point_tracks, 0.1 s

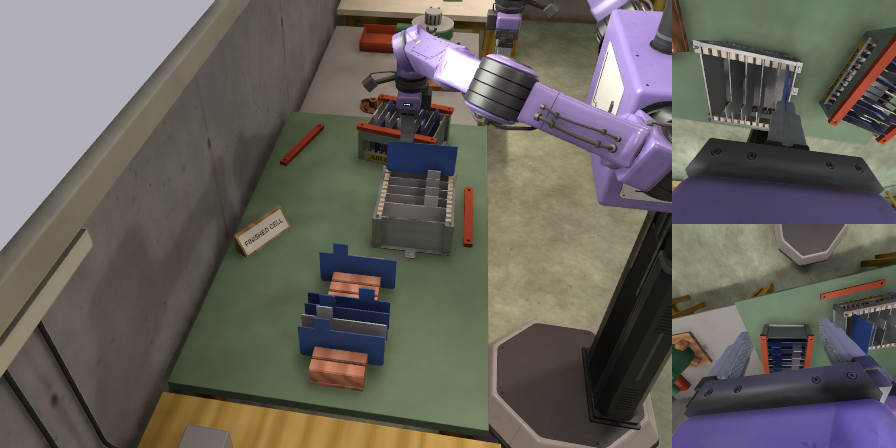R 383 -378 1395, 2 75 66, -21 65 -73, 94. L 159 -198 1345, 2 74 67, 18 -66 73, 1. Base. Camera 944, -2 -75 -66
0: (508.7, 9.1, 1.316)
1: (500.3, 49.2, 1.437)
2: (499.7, 71.5, 1.354)
10: (409.5, 86.6, 1.265)
11: (406.7, 132.1, 1.353)
12: (405.8, 137.3, 1.338)
base: (0.000, 0.000, 0.000)

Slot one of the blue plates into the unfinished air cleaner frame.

0: (508.6, 9.1, 1.316)
1: (500.2, 49.2, 1.437)
2: (499.7, 71.5, 1.354)
10: (408.4, 99.4, 1.284)
11: (405.7, 143.5, 1.372)
12: (404.8, 148.5, 1.357)
